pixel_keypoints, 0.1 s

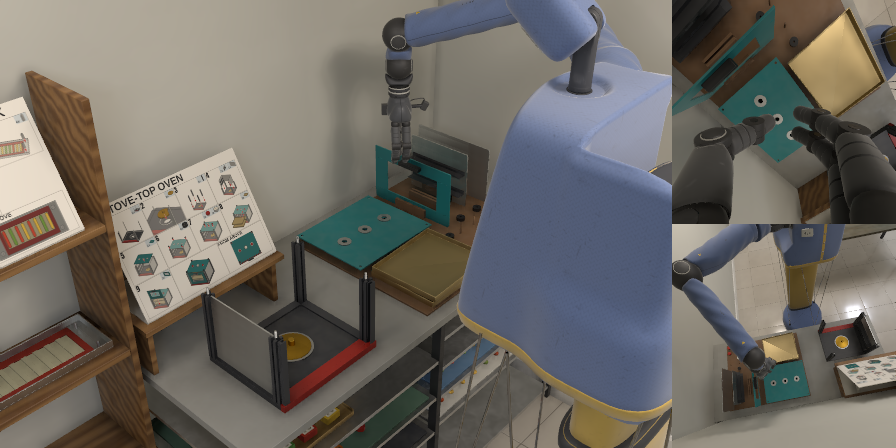R 183 -205 2458, 3 88 47, 6 47 -88, 22, tips 0 -23 177, 15 21 178, -15 22 178. Base. Camera 1440, -2 -84 -54

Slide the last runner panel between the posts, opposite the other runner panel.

R574321519574374521572383518t500500500i500501500m500500500 B500500500
